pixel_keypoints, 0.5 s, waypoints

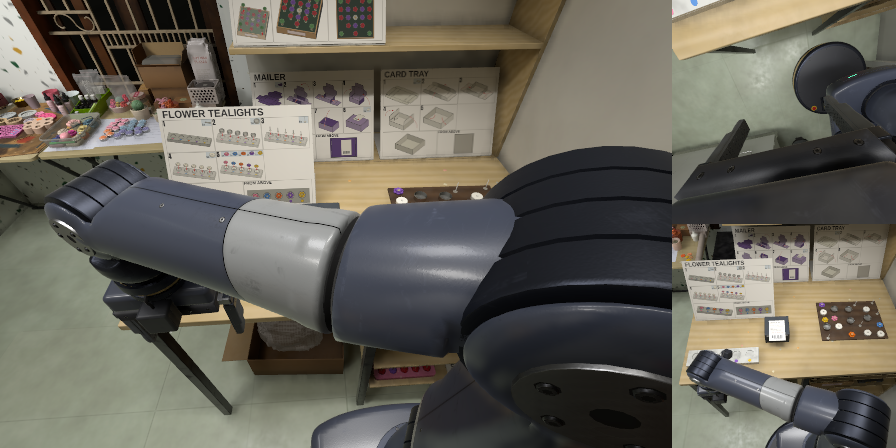R -197 145 427, 0 71 71, 99 -7 7, 110. Base. Head -6 45. Camera 632, 0 -71 -71

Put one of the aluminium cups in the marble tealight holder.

R325579500 B520464536
